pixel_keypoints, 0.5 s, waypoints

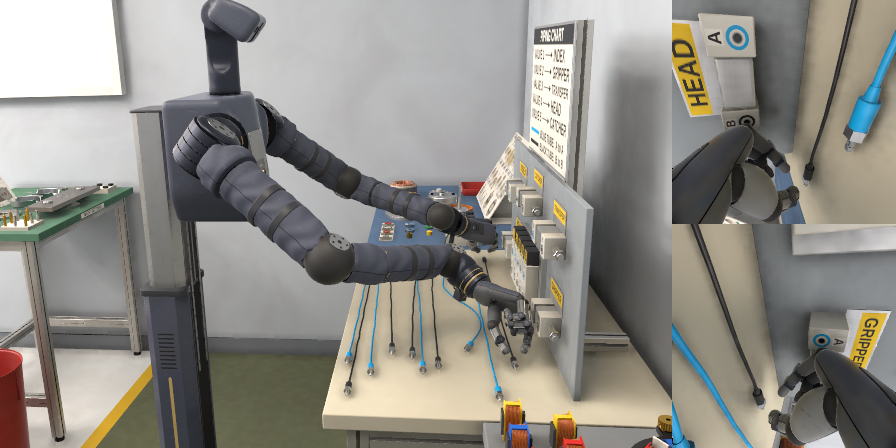R 344 238 1273, -1 82 -57, 99 -7 -12, 8, tips 15 30 124, 16 63 125, 7 43 74, -10 40 66, -22 39 60. L 422 73 1881, 23 42 88, -97 4 24, 8, tips 15 -30 124, 15 -63 126, 6 -44 74, -10 -40 66, -21 -39 60. Base. Camera 604, -3 -97 -26

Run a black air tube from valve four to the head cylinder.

R668607502669689502683688502t500500500i500500500m500500500r500500500l500500500 L644517502643543501649542502t500500500i500500500m500501500r500500500l500500500 B500500500
